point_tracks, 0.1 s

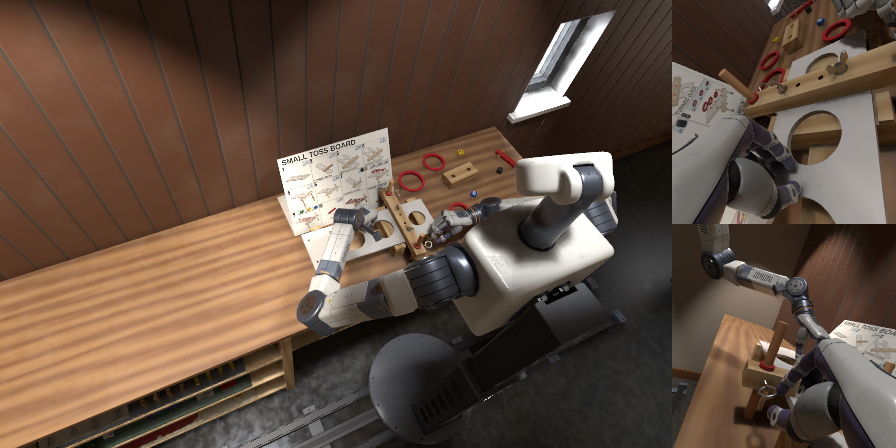R 351 52 1513, -63 68 36, -73 -38 -57, 4, tips 15 33 124, 16 60 125, 6 44 74, -10 40 66, -21 39 59. L 111 12 1532, 1 47 88, -59 71 -37, 13, tips 15 -33 124, 21 -61 126, 4 -61 125, -13 -62 122, -27 -64 109. Base. Camera 1362, 6 -54 -84
0: (460.1, 214.2, 1.470)
1: (437.0, 239.1, 1.520)
2: (432.8, 236.6, 1.506)
3: (0.015, 0.033, 0.124)
4: (0.016, 0.060, 0.125)
5: (0.006, 0.044, 0.074)
6: (-0.010, 0.040, 0.066)
7: (-0.021, 0.039, 0.059)
10: (368.2, 209.6, 1.427)
11: (363.5, 229.7, 1.526)
12: (368.8, 223.1, 1.539)
13: (0.015, -0.033, 0.124)
14: (0.021, -0.061, 0.126)
15: (0.004, -0.061, 0.125)
16: (-0.013, -0.062, 0.122)
17: (-0.027, -0.064, 0.109)
base: (0.000, 0.000, 0.000)

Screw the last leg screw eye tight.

0: (457.8, 214.7, 1.472)
1: (433.9, 238.4, 1.525)
2: (431.6, 238.4, 1.504)
3: (0.015, 0.032, 0.125)
4: (0.015, 0.061, 0.125)
7: (-0.021, 0.040, 0.059)
10: (366.9, 213.1, 1.441)
11: (361.2, 234.5, 1.537)
12: (368.8, 225.0, 1.555)
13: (0.013, -0.019, 0.126)
14: (0.021, -0.061, 0.125)
15: (0.004, -0.061, 0.124)
